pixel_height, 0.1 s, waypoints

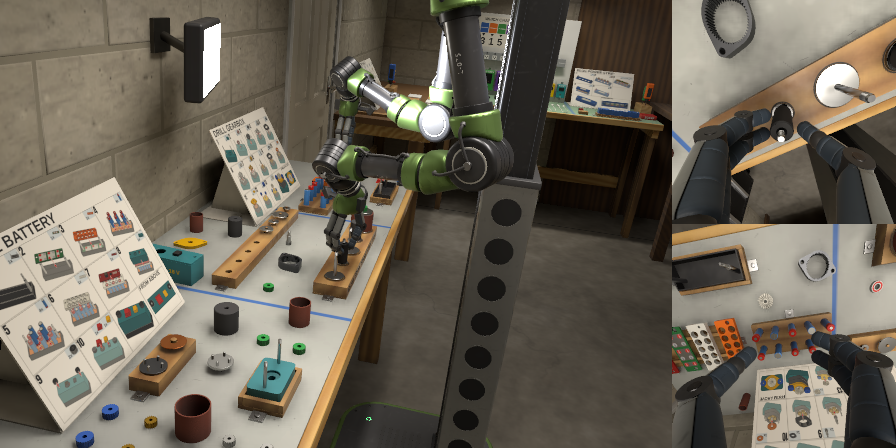R 67 439 1848, -1 100 0, -29 0 -96, 60, tips 0 -39 145, 12 38 147, -12 38 147. L 67 569 1329, -3 100 1, 73 1 69, 29, tips 0 23 146, 12 -23 147, -12 -22 147. Base. Camera 648, 3 36 93, 100 -8 0

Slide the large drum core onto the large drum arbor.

R345142209500501499499t500501500i500500500m500500500 L344236098500500500501t500500500i500499500m500499500 B500500500
